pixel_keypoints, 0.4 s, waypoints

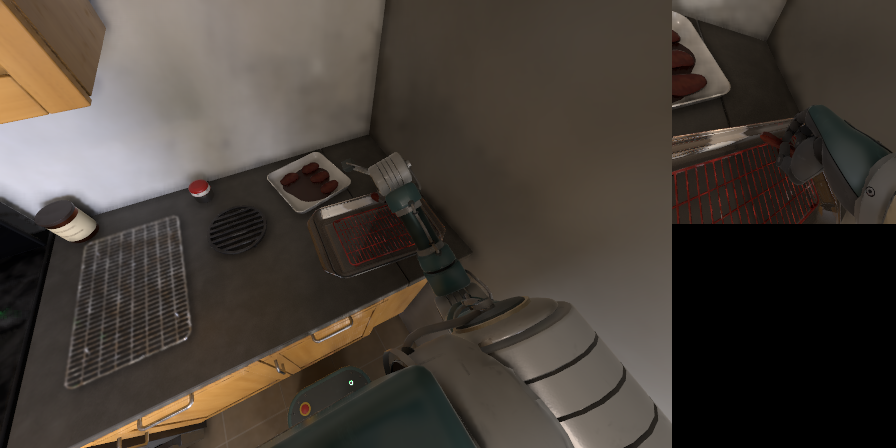R 142 -77 729, 0 57 82, 41 -75 52, 0, tips 18 42 105, 19 56 107, 7 45 63, -10 43 56, -22 42 51. Base. Head -25 55. Camera 1552, 0 -57 -82

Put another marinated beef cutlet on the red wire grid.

R549447534541491529544484529t500504498i501495498m500499501r500500500l501499500 B500500500 E500500
